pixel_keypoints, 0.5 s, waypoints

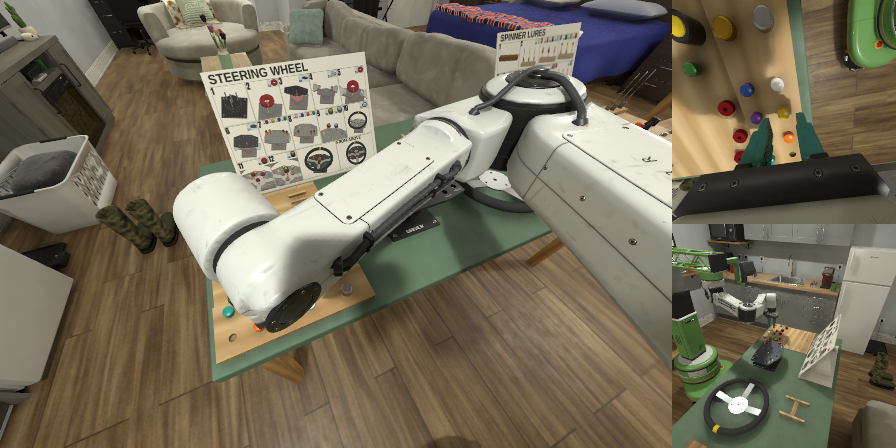R -94 140 377, 0 62 78, 38 72 -58, 34. Base. Camera 442, 0 -63 -78

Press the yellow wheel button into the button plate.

R430582546443606533450649534 B500500500
